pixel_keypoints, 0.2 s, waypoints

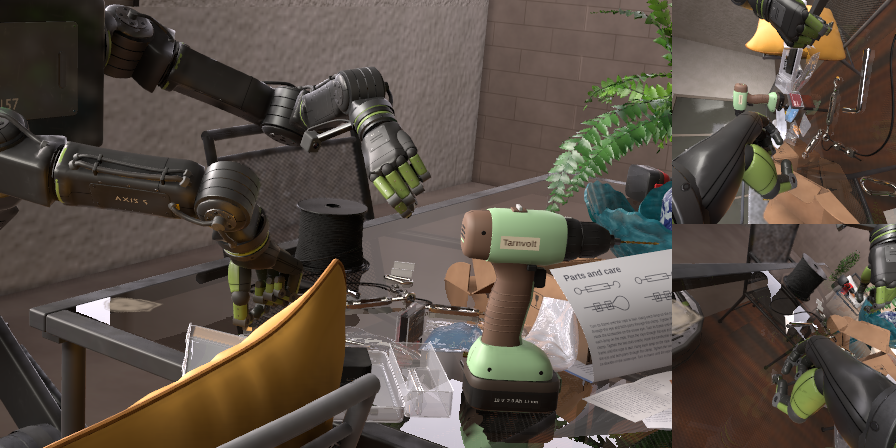R -104 129 1436, -4 96 28, 41 -24 88, 3, tips 18 33 106, 19 57 108, 7 45 63, -10 43 56, -22 42 51. L 110 -10 1589, 53 84 6, 16 -17 97, 13, tips 17 -27 106, 17 -67 107, 7 -43 74, -10 -40 66, -21 -40 59. Camera 481, 7 -97 -24

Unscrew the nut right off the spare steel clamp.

R418510499409648499425641498t500499500i499504500m500499506r500498505l500498505 L530381499577484501574491498t500501500i500499500m500500499r500499499l500500499
